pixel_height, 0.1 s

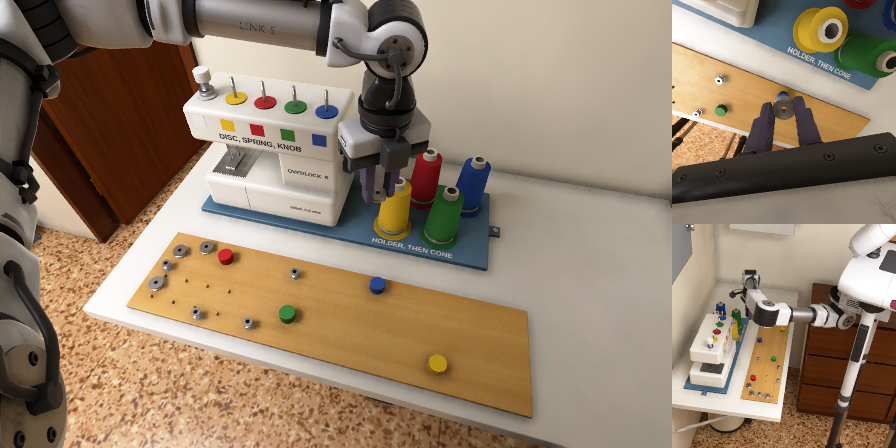R 58 401 408, 0 100 0, 94 0 34, 24. Base. Camera 588, -1 76 65, 100 1 0

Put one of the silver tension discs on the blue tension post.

R364154227500496501497 B500500500
